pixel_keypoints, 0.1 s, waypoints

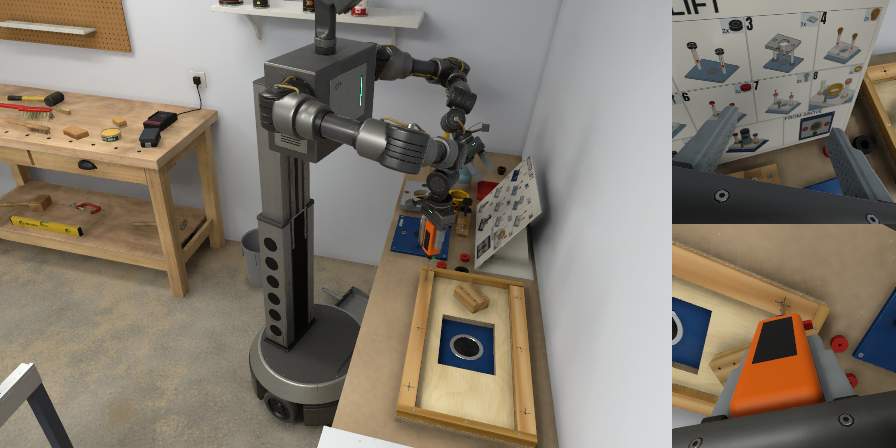R 290 49 1466, -1 83 56, -35 -53 77, 42. L 509 -174 1693, 53 85 4, -63 43 -65, 80. Base. Camera 1064, 2 -82 -56

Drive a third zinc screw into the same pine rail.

R601479505599537507591522502 L629380500641432500654416500 B500500500
